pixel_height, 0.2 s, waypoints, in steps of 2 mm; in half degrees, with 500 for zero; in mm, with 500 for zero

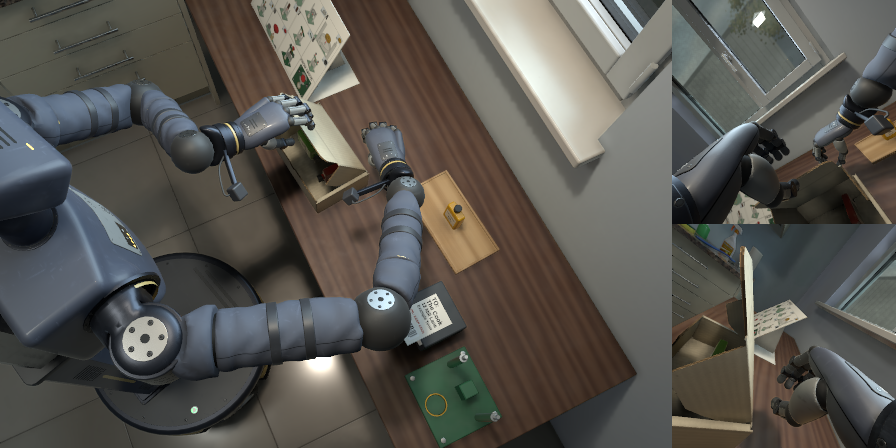R 80 1162 571, -10 91 40, -21 -41 89, 20, tips 15 29 124, 21 65 125, 4 64 125, -13 65 121, -28 67 109. L -69 1000 523, 47 83 30, -70 56 -44, 36, tips 15 -21 124, 21 -72 125, 5 -72 125, -13 -73 121, -28 -75 109. Camera 1976, 0 95 32, 100 0 0

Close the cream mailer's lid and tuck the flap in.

R364141404500500499501t500500500i500500500m500500500r500500500l500500500 L297132488500500500501t500500500i500500501m500500500r500500500l500500500
